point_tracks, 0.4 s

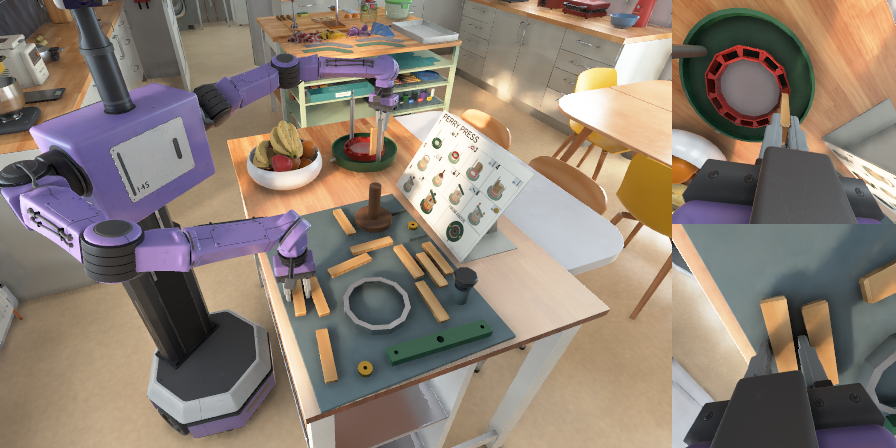R -98 175 970, 2 77 63, 98 -14 15, 38. L 171 -364 1417, 2 77 64, 84 34 -43, 11. Base. Camera 1674, -1 -77 -64
0: (292.7, 258.1, 0.894)
1: (285.4, 293.6, 0.965)
2: (308.0, 289.8, 0.974)
10: (382.9, 93.7, 1.340)
11: (384.6, 126.4, 1.410)
12: (377.2, 124.5, 1.423)
base: (0.000, 0.000, 0.000)

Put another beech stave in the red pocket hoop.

0: (292.5, 258.5, 0.893)
1: (292.8, 292.4, 0.968)
2: (300.5, 291.1, 0.971)
10: (382.9, 94.1, 1.341)
11: (383.3, 126.4, 1.413)
12: (378.5, 125.2, 1.422)
